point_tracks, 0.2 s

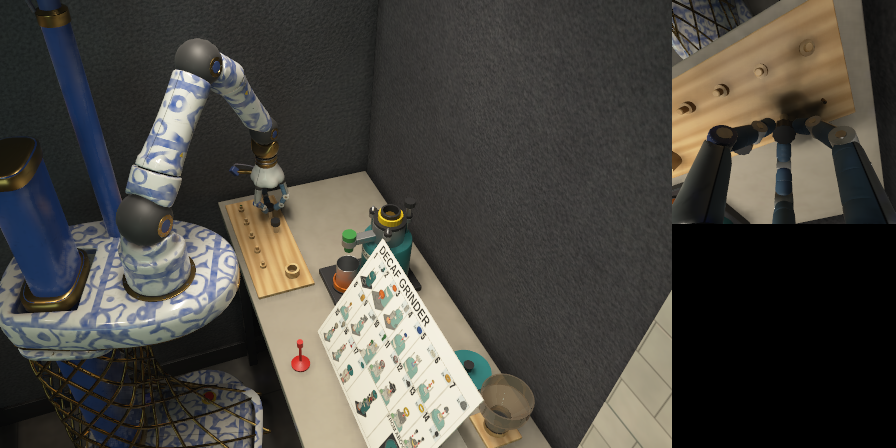R -188 -53 1689, -1 75 67, 56 -55 62, 22, tips 0 -19 146, 17 10 146, -15 9 146. Base. Camera 1957, 2 -74 -67
0: (266.1, 170.2, 1.610)
1: (264.1, 208.2, 1.676)
2: (273.4, 200.4, 1.703)
3: (0.000, -0.019, 0.146)
4: (0.017, 0.010, 0.146)
5: (-0.015, 0.009, 0.146)
base: (0.000, 0.000, 0.000)

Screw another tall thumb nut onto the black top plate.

0: (268.0, 161.1, 1.584)
1: (267.8, 198.7, 1.655)
2: (273.5, 193.5, 1.672)
3: (0.000, -0.011, 0.143)
4: (0.005, 0.003, 0.141)
5: (-0.006, 0.003, 0.141)
